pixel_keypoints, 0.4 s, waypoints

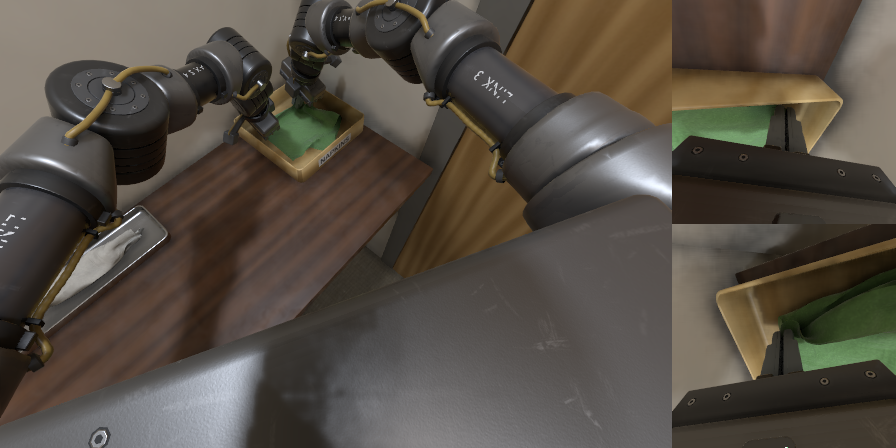R -106 -335 809, -27 16 95, 68 73 7, 2. L -196 -248 763, -14 3 99, -68 -73 -7, 2. Base. Camera 601, 0 -46 -89

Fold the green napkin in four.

R469250436459294447467307445 L416305431420335443429349442 B500500500
